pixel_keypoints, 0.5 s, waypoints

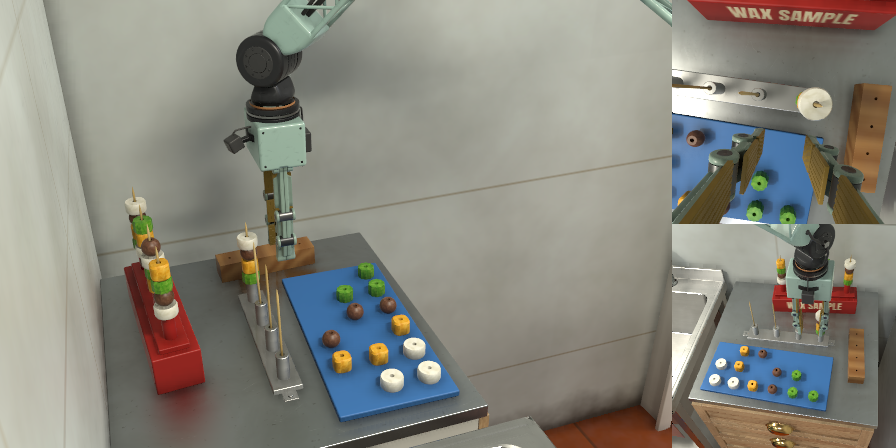R -101 28 1337, 2 89 46, -30 -44 85, 52. Camera 1689, -3 -88 -47

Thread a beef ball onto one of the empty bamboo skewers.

R491546426499655427488620431
